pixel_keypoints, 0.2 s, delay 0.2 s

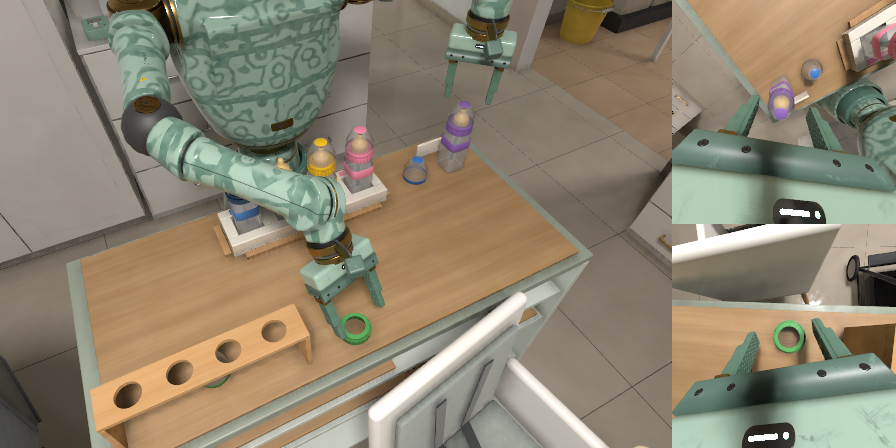R 37 147 741, 33 85 42, -75 50 -43, 75. L 256 -251 879, 0 66 75, -95 -23 20, 66. Base. Camera 725, 0 -65 -76

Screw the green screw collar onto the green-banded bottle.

R495551515539614515498665515 L646214500 B500500500
